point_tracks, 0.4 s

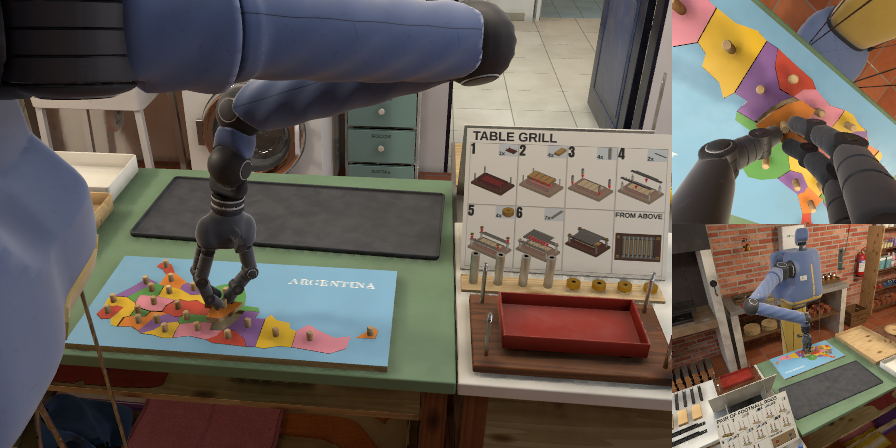R -216 134 1380, -11 90 42, -91 8 -41, 2, tips 0 -13 177, 15 14 179, -15 8 177. Base. Camera 1670, -2 -86 -50
0: (224.9, 236.8, 1.329)
1: (227.5, 292.2, 1.384)
2: (216.5, 293.6, 1.375)
3: (0.000, -0.013, 0.177)
4: (0.015, 0.014, 0.179)
5: (-0.015, 0.008, 0.177)
base: (0.000, 0.000, 0.000)

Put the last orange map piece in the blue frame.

0: (225.1, 239.1, 1.331)
1: (227.3, 294.4, 1.385)
2: (217.1, 295.7, 1.377)
3: (0.000, -0.009, 0.175)
4: (0.015, 0.008, 0.177)
